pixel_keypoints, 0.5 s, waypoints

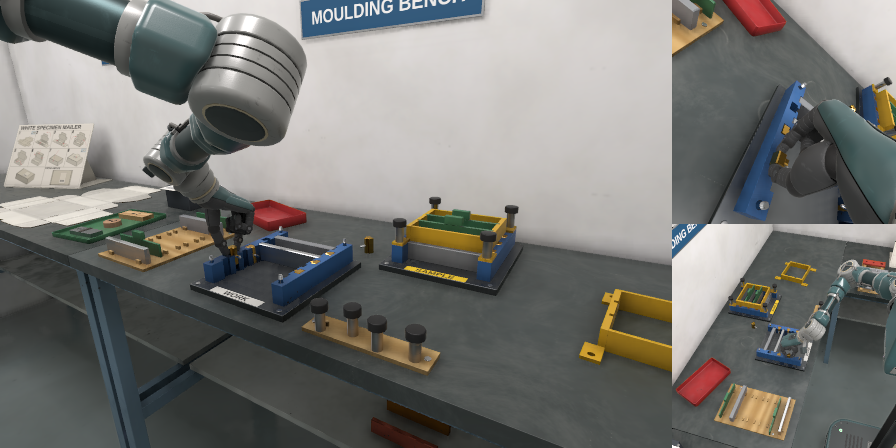R -210 45 810, 5 95 30, 57 -27 78, 6, tips 15 32 124, 16 59 125, 7 45 63, -10 42 56, -22 42 51. Base. Camera 347, -3 -95 -30

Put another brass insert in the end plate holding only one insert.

R389438497389530492403522502t500491500i499511500m500499504r500500503l500500500 B500500500
